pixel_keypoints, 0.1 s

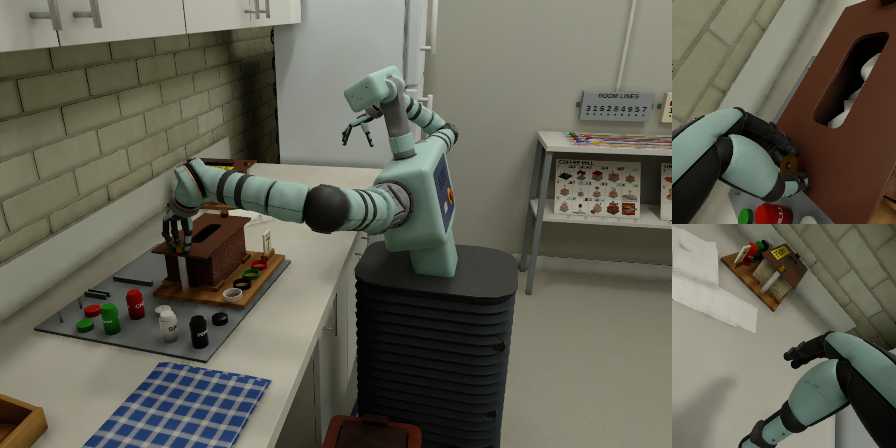R 79 -288 1876, 1 93 38, -95 -10 28, 81, tips 13 -10 103, 18 89 104, 3 90 105. L -355 51 1197, 2 93 37, 82 20 -54, 18, tips 15 -24 105, 21 -54 106, 5 -56 104. Base. Camera 640, -1 -93 -38

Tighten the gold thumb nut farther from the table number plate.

R521329500t500500500 L338457500354531507336530495t501500500i500499500m500499500 B500500500
